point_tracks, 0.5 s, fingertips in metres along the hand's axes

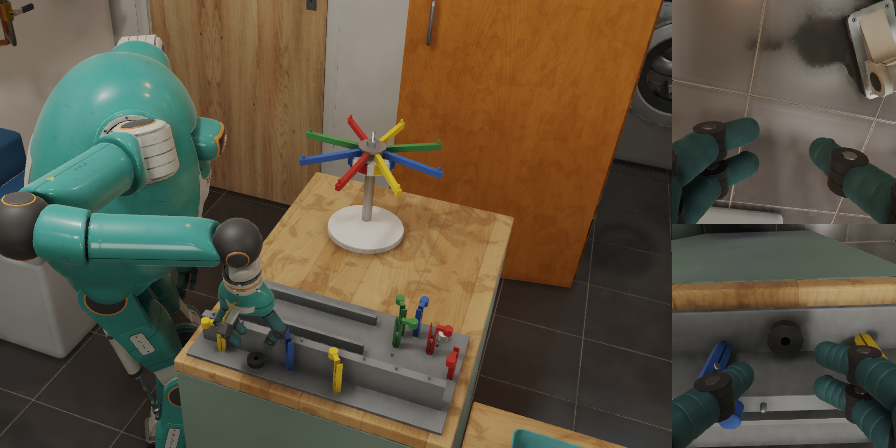R -138 190 1178, 1 69 72, -95 -22 23, 36, tips 0 -27 145, 12 26 147, -12 26 147. L -467 204 2186, -11 85 51, -17 49 -85, 30, tips 0 24 146, 12 -23 147, -12 -23 147. Base. Camera 1829, 5 -81 -58
0: (244.8, 291.6, 1.092)
1: (267.7, 340.7, 1.172)
2: (237.1, 332.0, 1.185)
3 thumb: (0.000, -0.027, 0.145)
4 index: (0.012, 0.026, 0.147)
5 middle: (-0.012, 0.026, 0.147)
10: (184.5, 256.7, 2.124)
11: (181.8, 293.2, 2.165)
12: (187.4, 284.1, 2.207)
13 thumb: (0.000, 0.024, 0.146)
14 index: (0.012, -0.023, 0.147)
15 middle: (-0.012, -0.023, 0.147)
base: (0.000, 0.000, 0.000)

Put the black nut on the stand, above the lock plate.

0: (248.4, 312.2, 1.129)
1: (269.4, 358.2, 1.209)
2: (242.1, 350.1, 1.222)
3 thumb: (0.000, -0.023, 0.145)
4 index: (0.012, 0.022, 0.147)
5 middle: (-0.012, 0.022, 0.147)
10: (184.7, 256.6, 2.124)
11: (181.9, 293.2, 2.165)
12: (187.6, 283.9, 2.208)
